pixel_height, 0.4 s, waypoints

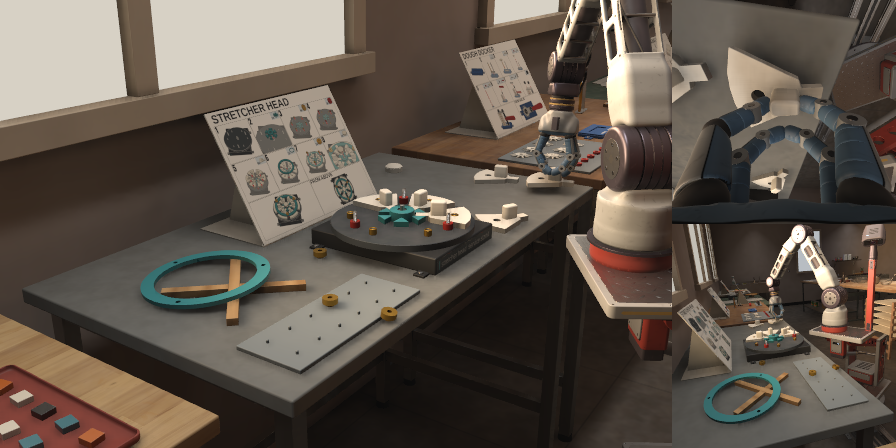R 530 528 1826, -9 99 -14, 87 1 -49, 27, tips 18 -20 147, 18 23 147, -18 6 142, -18 -5 141. Base. Camera 584, -1 34 94, 100 2 0

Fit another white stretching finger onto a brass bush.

R553166065500500500485t500518493i500472489m500490495r500510495 B500500500
